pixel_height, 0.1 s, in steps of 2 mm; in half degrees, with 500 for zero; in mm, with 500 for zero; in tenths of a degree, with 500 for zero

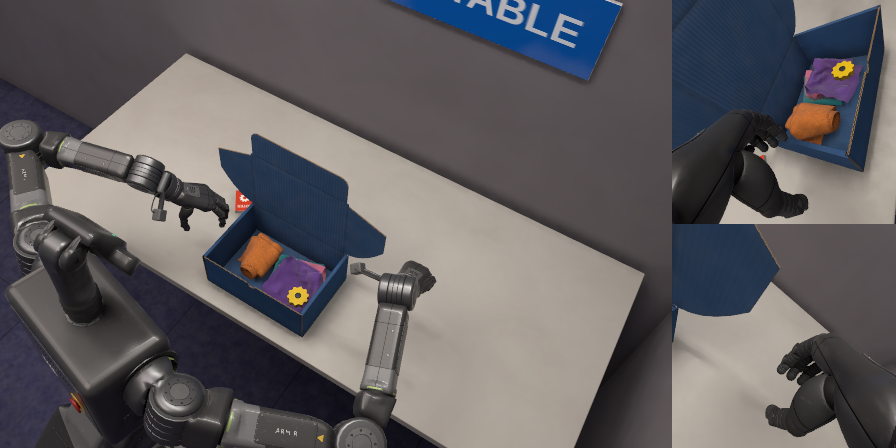R 215 1319 779, 3 100 6, 50 -7 87, 40, tips 14 19 124, 21 74 126, 4 74 125, -13 74 122, -27 77 110. L -272 1339 973, 1 100 0, -98 0 -22, 70, tips 15 -4 125, 21 -89 125, 4 -90 125, -12 -90 121, -28 -92 108. Base. Camera 2297, 3 81 59, 100 -4 0

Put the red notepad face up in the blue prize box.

R408296489500500500501t500500500i500499500m500500500r500500500l500499500 L203223479500500500501t500500500i500500500m500500500r500500500l500500500 B502513500
